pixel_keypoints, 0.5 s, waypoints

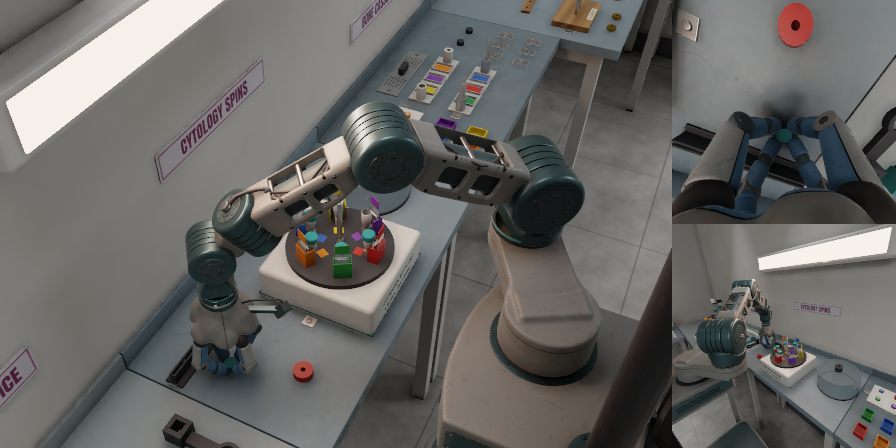R -177 228 1247, 1 72 70, -73 48 -49, 20, tips 0 -19 157, 20 0 157, 0 20 157, -19 0 157. Base. Camera 1055, -1 -72 -69

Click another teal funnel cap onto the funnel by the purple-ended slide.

R386633500405689501384712499t500496500i497500499m500499500r503500499 B500500500
